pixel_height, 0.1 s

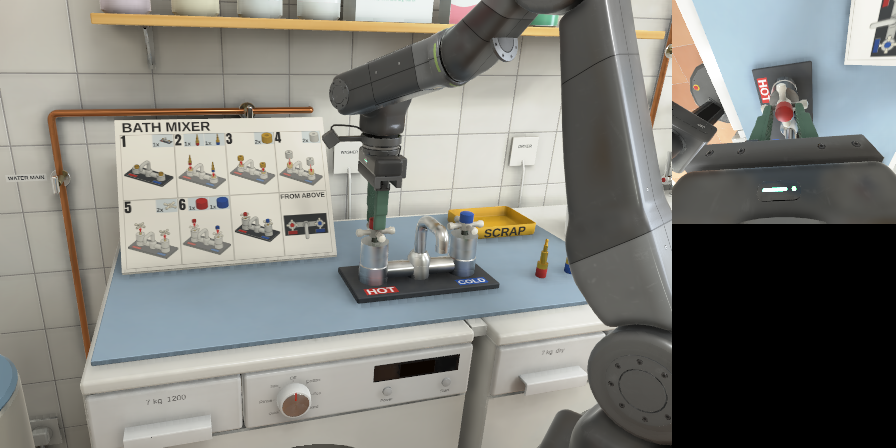R 82 330 895, 0 100 0, -21 0 98, 32. Base. Camera 471, 1 36 93, 100 -3 0

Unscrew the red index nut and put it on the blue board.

R375218142500500500468 B500500500
